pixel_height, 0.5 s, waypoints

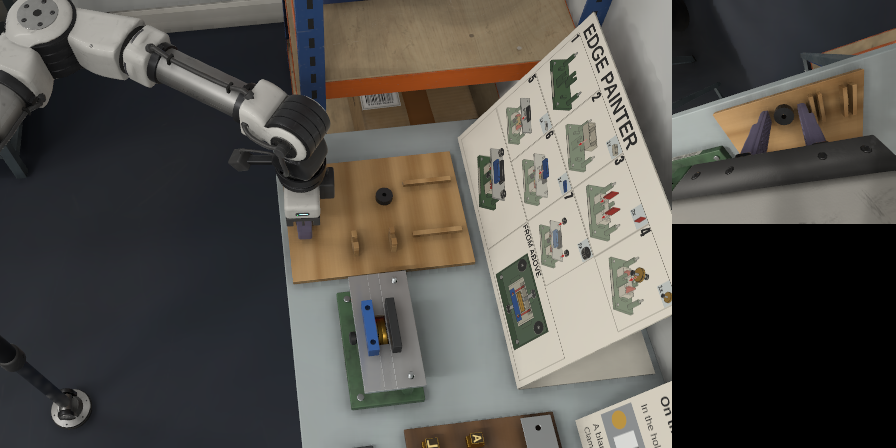R -54 996 574, 0 100 -1, -4 1 100, 38. Base. Camera 1017, -1 87 49, 100 1 0

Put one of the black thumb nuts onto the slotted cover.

R304217022500500500476 B500500500
